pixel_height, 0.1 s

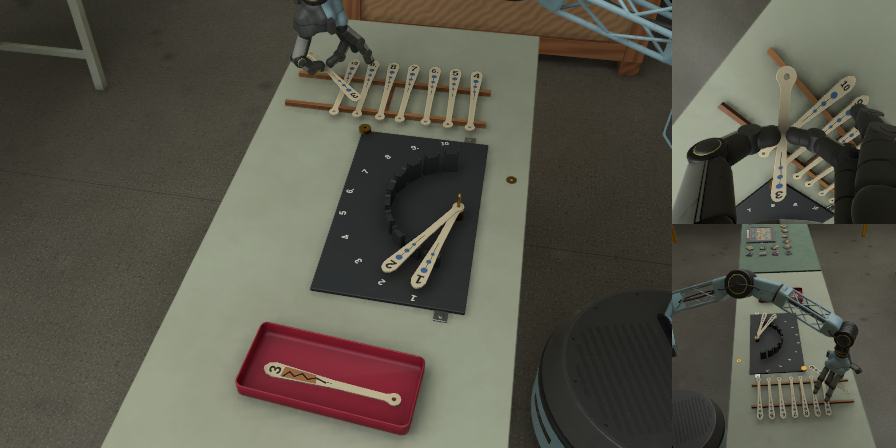R -56 943 1436, 8 100 4, 86 -9 50, 5, tips 0 -16 158, 30 95 176, 0 12 161, -30 97 175. Camera 1008, -2 71 70, 100 4 0

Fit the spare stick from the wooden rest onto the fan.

R329068073500470499495t500505497i500500500m500491495r500498501
